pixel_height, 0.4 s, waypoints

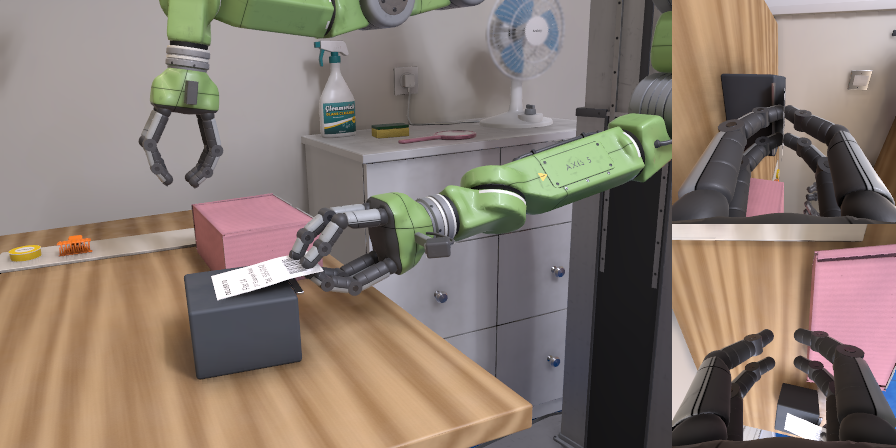R -235 156 874, -17 98 -7, 90 19 39, 22, tips 18 -19 147, 18 19 147, -18 19 147, -18 -19 146. L -43 220 646, -91 14 -39, -13 -99 -4, 0, tips 18 5 146, 18 -6 146, -18 -6 146, -18 5 145. Base. Camera 310, -1 27 96, 100 5 0

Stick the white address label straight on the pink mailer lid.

R179173155500500500501i500500499m500500500r500500500 L314228126502499495500t500490495i500514493m500514493r500488494 B500500500
